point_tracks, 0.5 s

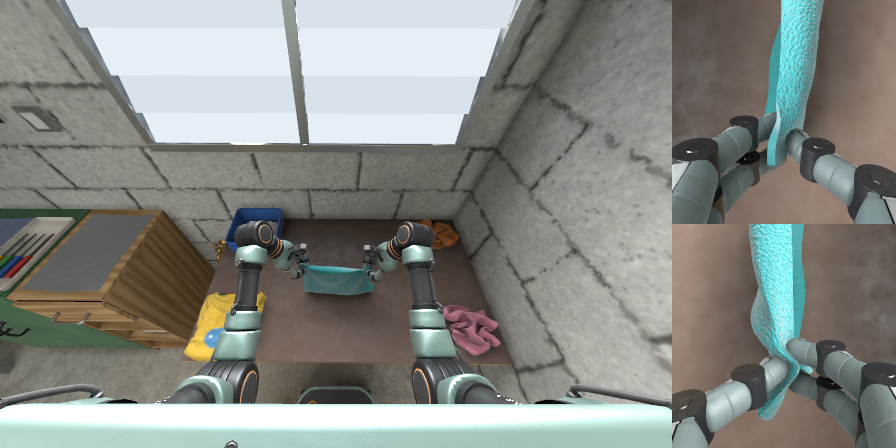R 110 155 752, -39 52 76, 2 -82 58, 0, tips 0 -7 142, 12 9 145, -12 9 144. L -109 145 743, 41 49 77, 1 84 -55, 0, tips 0 8 146, 12 -7 148, -12 -5 147. Base. Head 0 50. Camera 858, 0 -64 -77
0: (388.0, 254.1, 0.661)
1: (367.8, 271.9, 0.746)
2: (367.4, 266.3, 0.758)
3: (0.000, -0.007, 0.142)
4: (0.012, 0.009, 0.145)
5: (-0.012, 0.009, 0.144)
10: (280.6, 252.6, 0.651)
11: (301.9, 269.7, 0.738)
12: (302.3, 264.0, 0.749)
13: (0.000, 0.008, 0.146)
14: (0.012, -0.007, 0.148)
15: (-0.012, -0.005, 0.147)
base: (0.000, 0.000, 0.000)
head: (0.001, 0.874)

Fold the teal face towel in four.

0: (388.2, 274.3, 0.668)
1: (367.6, 289.2, 0.754)
2: (367.3, 283.3, 0.765)
3: (0.000, 0.016, 0.128)
4: (0.012, -0.011, 0.135)
5: (-0.012, -0.011, 0.134)
10: (280.7, 272.2, 0.660)
11: (302.0, 287.3, 0.744)
12: (302.5, 281.5, 0.756)
13: (0.000, -0.024, 0.124)
14: (0.012, 0.020, 0.132)
15: (-0.012, 0.020, 0.132)
head: (0.001, 0.872)
